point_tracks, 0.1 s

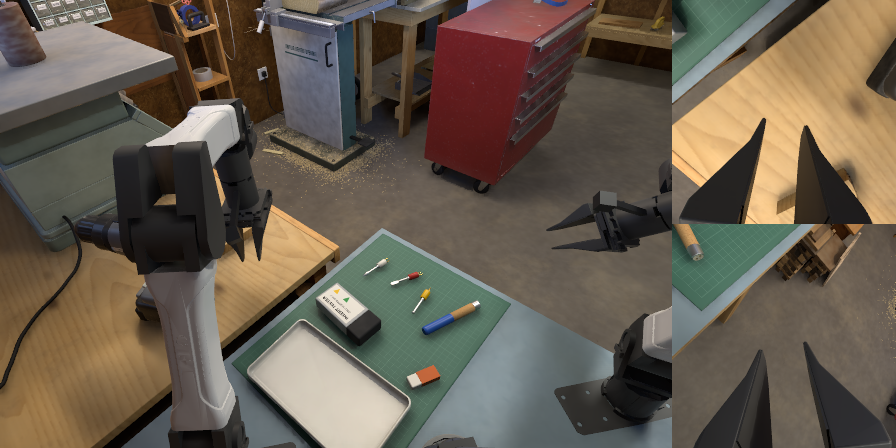R 385 24 686, -57 30 77, -14 -95 27, 30. L -157 57 724, 10 79 60, -99 6 8, 28. Camera 600, -6 -74 -67
0: (635.1, 214.8, 0.595)
1: (560.0, 250.8, 0.679)
2: (551.6, 222.9, 0.693)
10: (232.5, 199.9, 0.652)
11: (236.4, 254.9, 0.726)
12: (262.2, 253.3, 0.722)

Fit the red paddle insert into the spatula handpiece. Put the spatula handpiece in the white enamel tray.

0: (620.5, 215.5, 0.590)
1: (550.8, 256.3, 0.674)
2: (536.5, 229.7, 0.681)
10: (246.1, 198.5, 0.647)
11: (250.1, 252.4, 0.724)
12: (275.6, 251.8, 0.717)
